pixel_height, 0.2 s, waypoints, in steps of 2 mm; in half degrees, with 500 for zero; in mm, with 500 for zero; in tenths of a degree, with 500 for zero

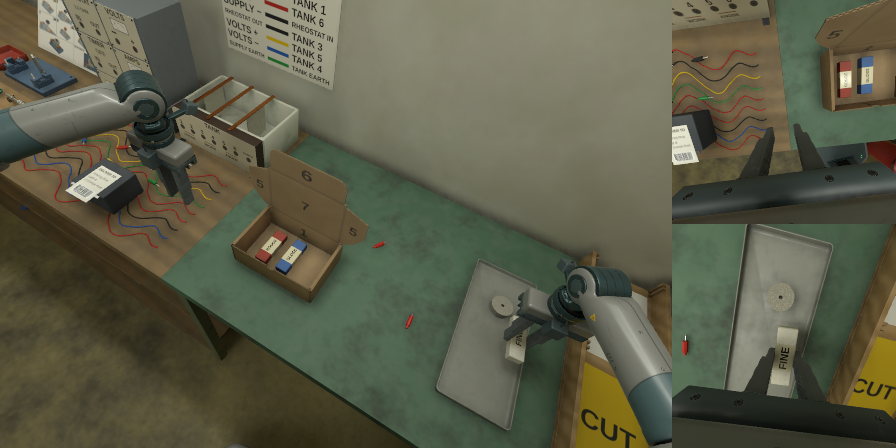R 495 748 266, 0 100 0, 91 0 -40, 33. L -303 643 543, 0 100 1, 88 0 -47, 36. Base. Camera 1687, 8 80 60, 100 -10 0

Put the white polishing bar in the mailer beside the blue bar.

R520335477500500500490 L179193522500500500500 B500500500
